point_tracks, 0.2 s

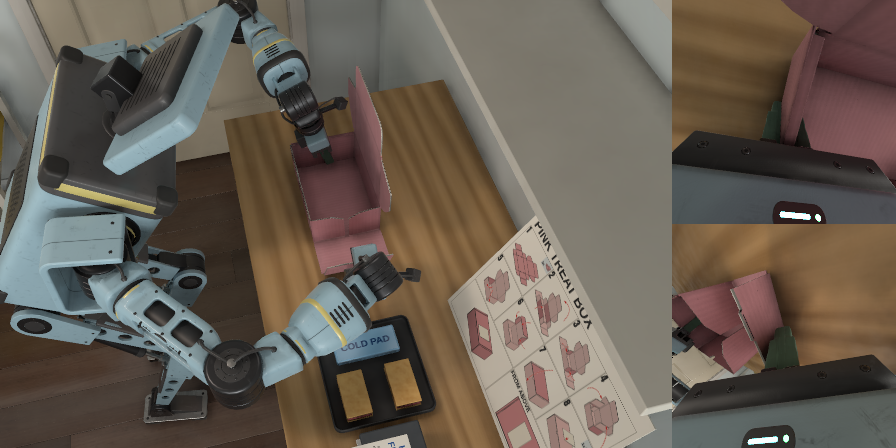R 52 99 1461, -12 1 99, 20 98 1, 0. L -20 -166 1681, 30 51 81, 24 78 -58, 10. Base. Camera 1271, -3 -59 -80
0: (369.1, 272.7, 1.342)
1: (358.6, 264.7, 1.461)
2: (360.5, 273.9, 1.461)
10: (310.6, 124.8, 1.584)
11: (328.1, 159.8, 1.672)
12: (325.3, 151.1, 1.689)
base: (0.000, 0.000, 0.000)

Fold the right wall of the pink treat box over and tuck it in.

0: (369.4, 275.3, 1.363)
1: (358.7, 266.6, 1.482)
2: (360.5, 275.9, 1.482)
10: (311.0, 131.5, 1.602)
11: (329.2, 165.2, 1.690)
12: (326.5, 157.1, 1.707)
